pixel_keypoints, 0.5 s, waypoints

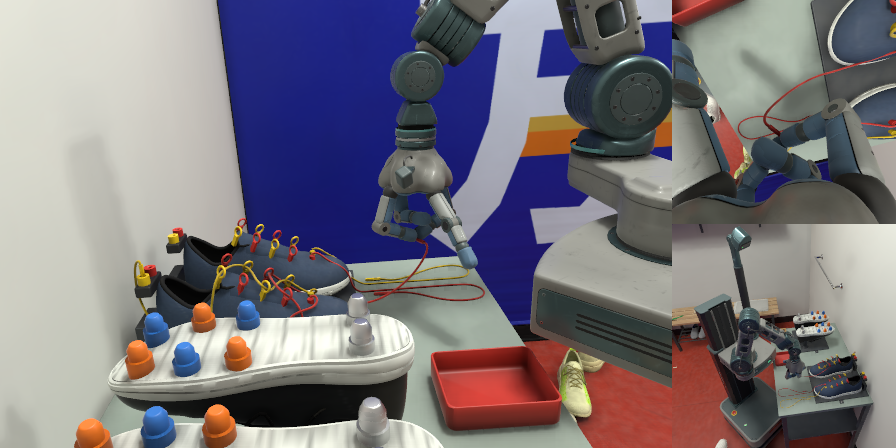R 126 35 824, 4 95 31, -46 -26 85, 83, tips 0 -126 136, 7 0 130, 0 -24 98, -8 0 130. Base. Camera 433, -7 -94 -34

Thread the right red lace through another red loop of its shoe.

R576510538603628525563600529t500499500i494500495m500500500r506500495 B500500500
